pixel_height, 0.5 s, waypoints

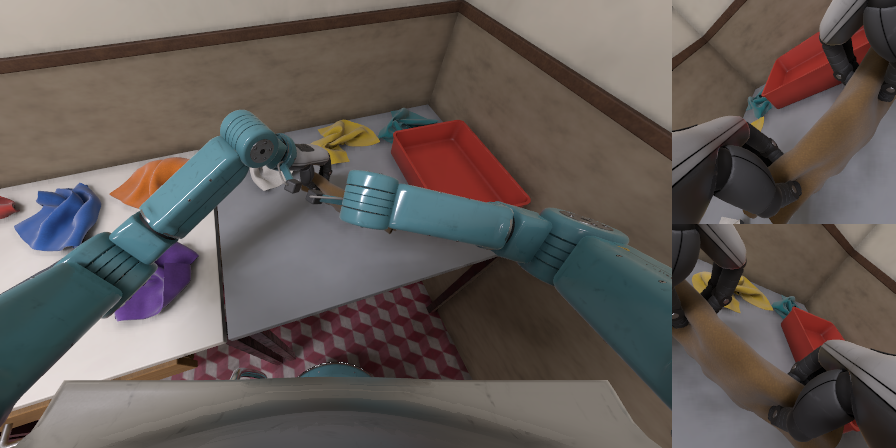R 74 457 319, -3 100 6, 48 -4 88, 2, tips 15 42 122, 21 59 124, 5 58 124. L -42 457 397, 6 100 0, -65 4 -76, 0, tips 16 -41 122, 21 -56 124, 4 -57 124. Base. Head 0 57. Camera 554, 0 84 54, 100 0 0

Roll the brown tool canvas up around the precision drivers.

R365224094500531500499t502508497i500493498m500499499 L323185094500531500501t501491497i499506498m500501499 B500500500
